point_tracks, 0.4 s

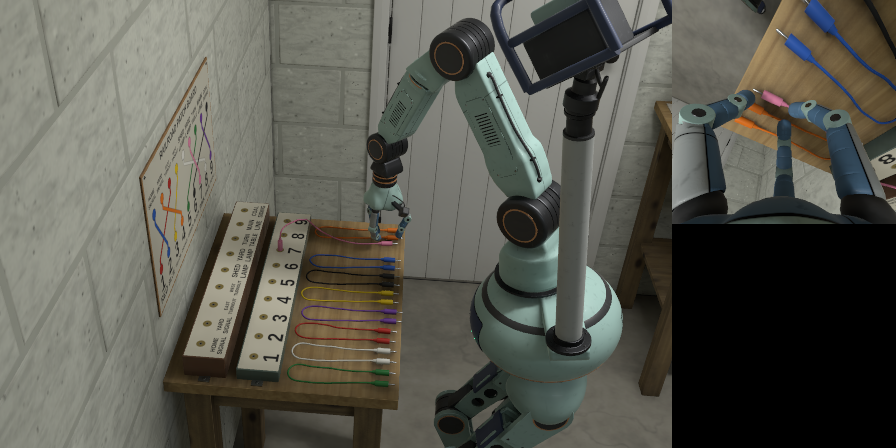R 112 21 2058, -3 82 57, -100 -2 -2, 34, tips 0 -45 147, 13 7 146, -13 8 147. Base. Camera 1239, 2 -82 -57
0: (382.6, 191.2, 1.990)
1: (390.3, 231.8, 2.059)
2: (368.7, 231.3, 2.058)
3: (0.000, -0.045, 0.147)
4: (0.013, 0.007, 0.146)
5: (-0.013, 0.008, 0.147)
base: (0.000, 0.000, 0.000)

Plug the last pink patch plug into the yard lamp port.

0: (382.3, 198.0, 2.001)
1: (390.0, 238.0, 2.070)
2: (368.4, 237.6, 2.069)
5: (-0.012, 0.008, 0.146)
